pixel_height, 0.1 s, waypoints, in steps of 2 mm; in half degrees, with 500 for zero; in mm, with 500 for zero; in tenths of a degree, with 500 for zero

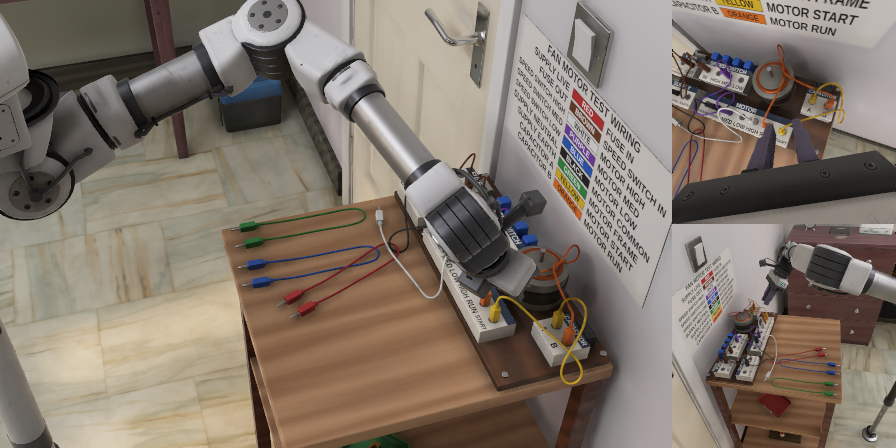R 223 853 813, 38 83 40, 74 -1 -68, 24. Base. Camera 1802, 0 68 74, 100 1 0

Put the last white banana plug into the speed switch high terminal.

R498276475492476506500 B500500500
